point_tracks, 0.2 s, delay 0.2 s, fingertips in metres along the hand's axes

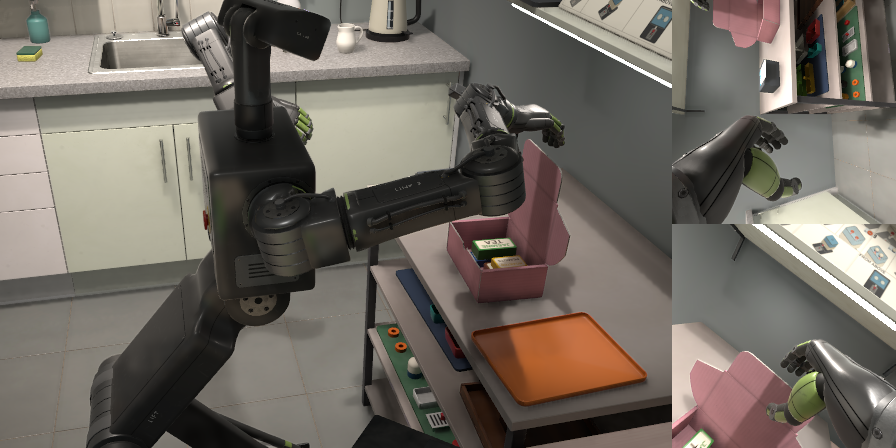R 408 -157 1499, 35 66 66, 82 -56 12, 58, tips 15 10 125, 21 83 125, 4 83 125, -13 84 122, -28 85 109. L -117 -245 2042, 32 42 85, -85 -27 45, 54, tips 15 -12 125, 21 -81 126, 5 -81 125, -12 -82 122, -28 -84 109. Base. Camera 897, 2 -87 -49
0: (521.7, 102.0, 1.420)
1: (517.5, 157.3, 1.495)
2: (547.1, 136.7, 1.504)
3 thumb: (0.015, 0.010, 0.125)
4 index: (0.021, 0.083, 0.125)
5 middle: (0.004, 0.083, 0.125)
6 ring: (-0.013, 0.084, 0.122)
7 little: (-0.028, 0.085, 0.109)
10: (276.8, 112.3, 1.940)
11: (282.6, 133.1, 2.058)
12: (304.3, 138.7, 2.025)
13 thumb: (0.015, -0.012, 0.125)
14 index: (0.021, -0.081, 0.126)
15 middle: (0.005, -0.081, 0.125)
16 ring: (-0.012, -0.082, 0.122)
17 little: (-0.028, -0.084, 0.109)
base: (0.000, 0.000, 0.000)

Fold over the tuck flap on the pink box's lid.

0: (530.5, 106.8, 1.428)
1: (522.3, 158.5, 1.511)
2: (556.6, 142.3, 1.508)
6 ring: (-0.012, 0.084, 0.122)
10: (276.8, 112.3, 1.940)
11: (282.6, 133.1, 2.058)
12: (304.2, 138.7, 2.025)
17 little: (-0.027, -0.083, 0.109)
